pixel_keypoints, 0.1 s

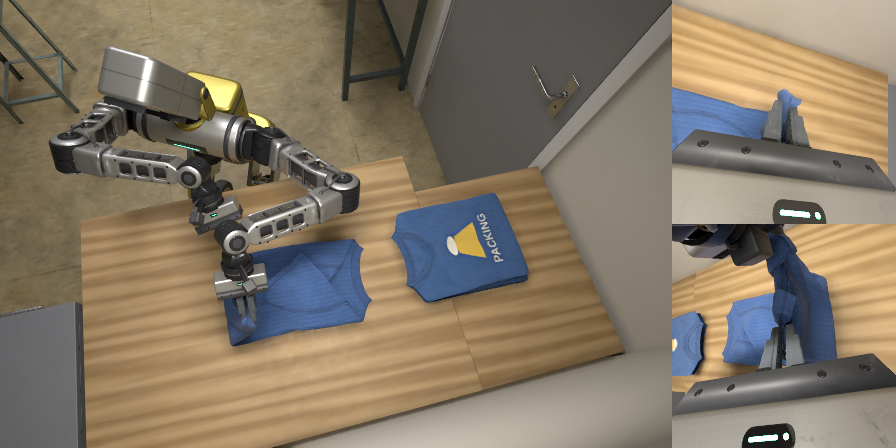R -248 58 1059, 34 83 44, -93 36 4, 7. L -202 212 996, 7 89 46, -97 17 -18, 8. Base. Camera 1223, 3 -38 -93

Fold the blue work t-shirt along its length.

R374473499403531499390539499 L399573499403638499412636498 B500500510
